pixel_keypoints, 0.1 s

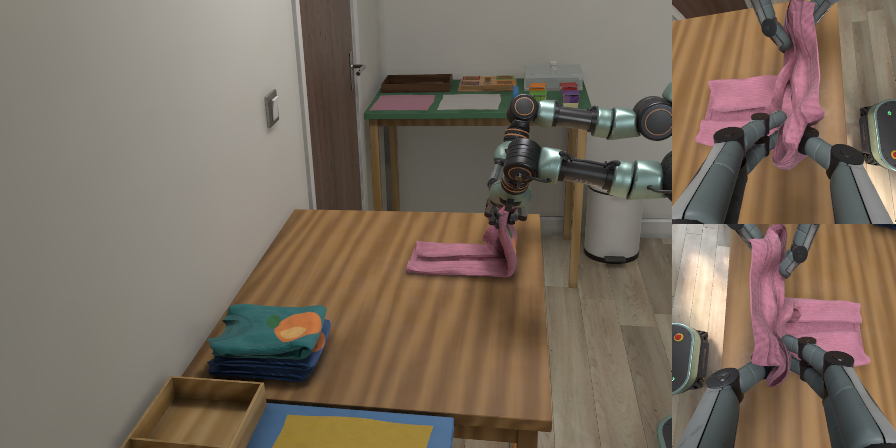R 409 -57 1887, -23 96 -14, -97 -21 13, 0, tips 0 -8 146, 12 5 148, -12 6 147. L 383 -9 1784, 0 51 86, 97 21 -13, 0, tips 0 11 147, 12 -5 148, -12 -5 148. Base. Camera 861, -7 -92 -39

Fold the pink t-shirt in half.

R673396501668466501660464501t500526485i500478488m500480490 L672451501669495500657491501t500473485i500522489m500521489 B547499499
